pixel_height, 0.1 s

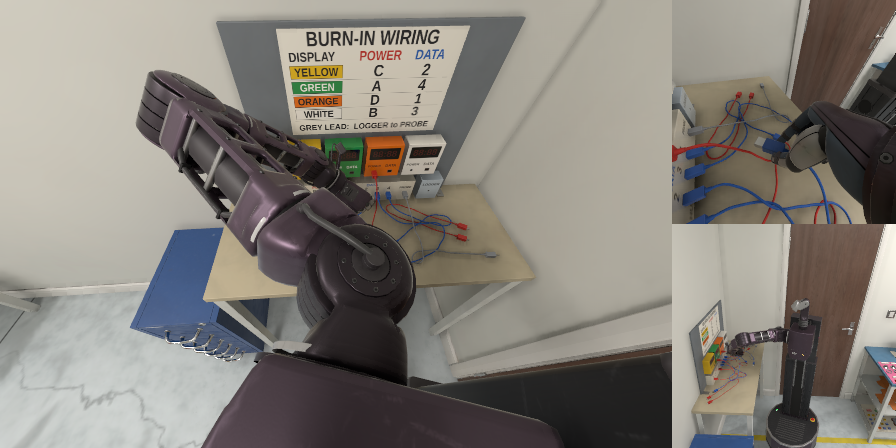R 87 467 436, 37 84 39, 72 0 -69, 5, tips 10 26 105, 13 49 106, 6 38 53, -9 35 47, -18 35 43. Base. Head -78 52. Camera 609, 0 79 61, 100 0 0

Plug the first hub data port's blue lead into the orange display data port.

R370197149501480499495t505523491i504477489m500499500r500500500l500500500 B500500500
